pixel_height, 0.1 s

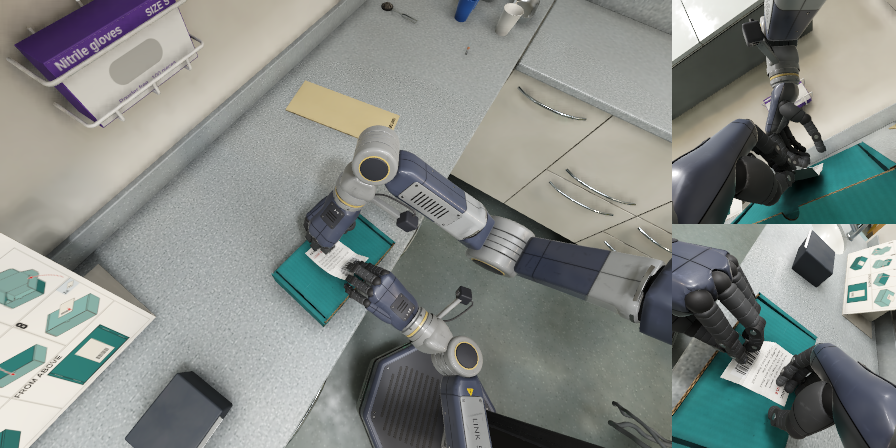R 39 588 229, 13 97 21, -72 24 -65, 25, tips 15 27 125, 21 67 126, 4 66 125, -12 68 122, -27 70 109. L 81 586 161, -60 54 58, 48 83 -28, 0, tips 15 -42 123, 21 -49 125, 4 -54 125, -11 -44 119, -28 -49 109. Base. Camera 694, 6 91 40, 100 -6 0

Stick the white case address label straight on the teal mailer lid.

R332240096500500500501t500500500i500500500l500500500 L354269099499499498501t509467480i497528484m501518489r501503498l500500500 B500500500
